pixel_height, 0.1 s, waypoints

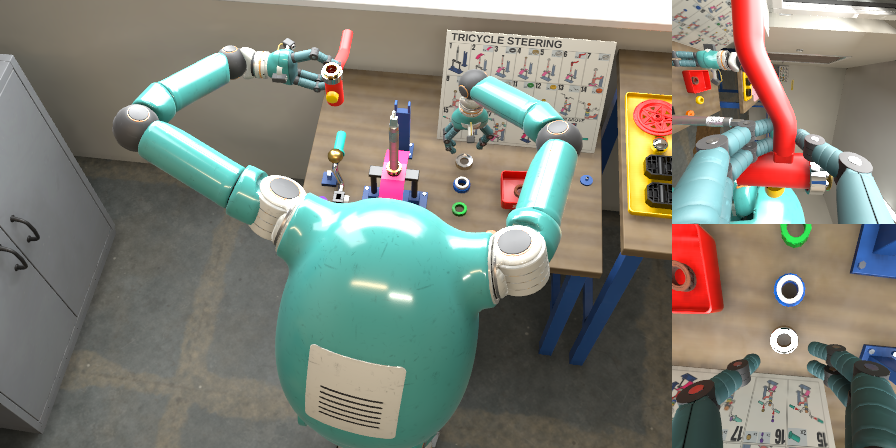R 231 1622 1219, 0 100 0, -100 0 2, 51, tips 0 -35 145, 12 34 146, -12 33 147. L -88 1260 1165, 99 0 -16, 0 -100 0, 19, tips 0 18 145, 12 -18 145, -12 -17 145. Base. Camera 1704, -6 85 52, 100 7 0

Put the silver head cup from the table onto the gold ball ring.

R465149059500500499499t500500500i500500501m500500500 L334069445500500500486t500475489i500522491m500520492 B500500500
